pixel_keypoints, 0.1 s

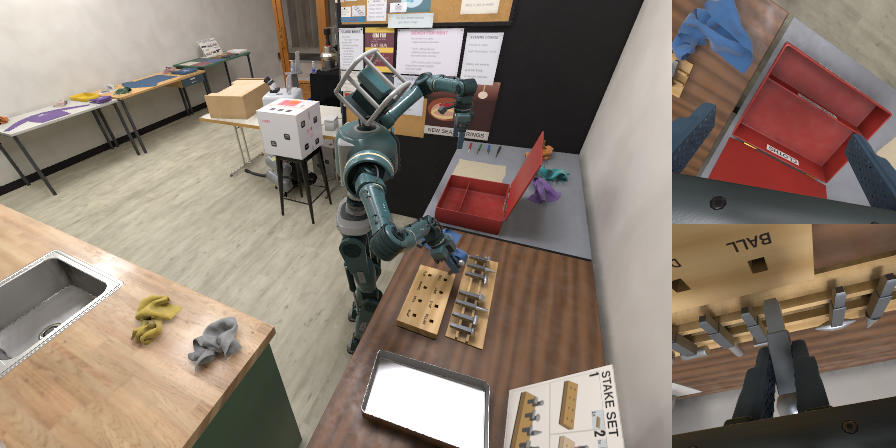R 451 164 1210, 61 76 21, 47 -56 68, 16. L 511 -354 1355, 7 79 61, 14 -61 78, 110. Base. Camera 1005, -7 -79 -61

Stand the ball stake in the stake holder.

R596529511615565506616560497 L624330500
